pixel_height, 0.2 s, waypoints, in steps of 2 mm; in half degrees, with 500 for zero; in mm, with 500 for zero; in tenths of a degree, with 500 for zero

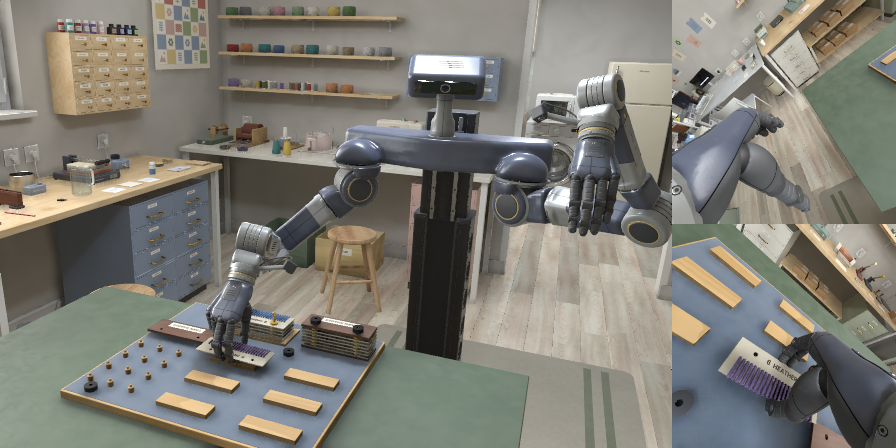R -196 609 1094, 0 100 0, -37 0 -93, 54, tips 15 12 125, 24 81 126, 6 81 125, -10 41 58, -21 40 53. L 430 270 977, 0 100 0, 36 0 93, 96, tips 15 12 123, 21 -106 124, 4 -106 125, -13 -107 122, -28 -104 102. Base. Camera 1482, 1 29 96, 100 -3 0

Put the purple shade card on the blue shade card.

R238334446500500500485t500507499i500496500m500497500r500500500l500500499 L575217606
